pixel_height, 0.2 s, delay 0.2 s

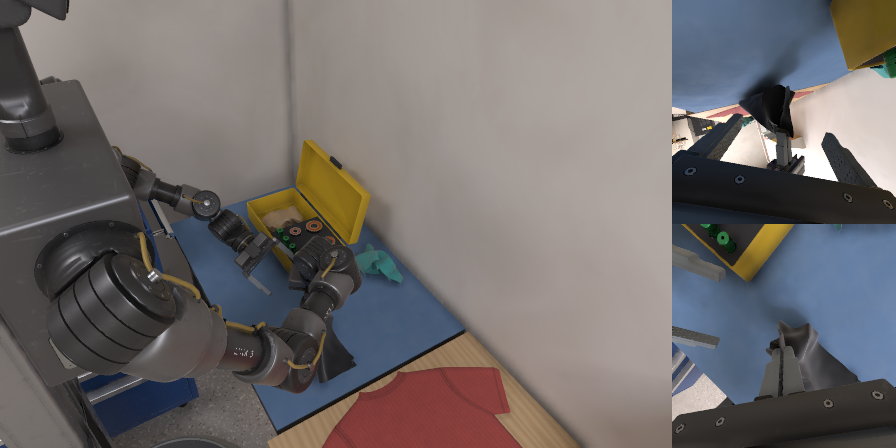R -34 943 824, -5 95 31, 99 7 -7, 2. L -119 961 908, 77 36 -53, 64 -47 60, 102. Base. Camera 1072, 2 65 76, 100 -3 0

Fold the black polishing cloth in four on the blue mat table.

R312294131500508501498 L282277109495499500497 B500500500
